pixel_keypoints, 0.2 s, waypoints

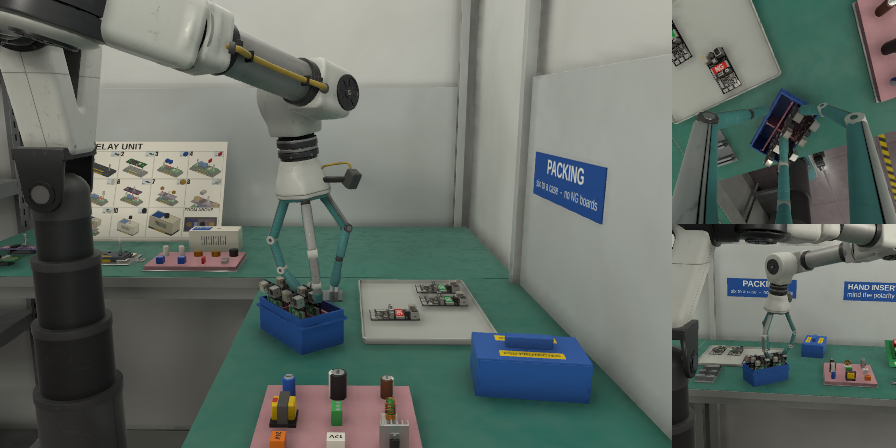R -31 97 887, 11 96 27, -81 25 -53, 54, tips 0 -33 199, 29 16 200, -29 17 200. Camera 1162, 0 -98 -20

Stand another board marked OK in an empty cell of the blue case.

R470467497500568498458590495t500498500i501501500m499501500
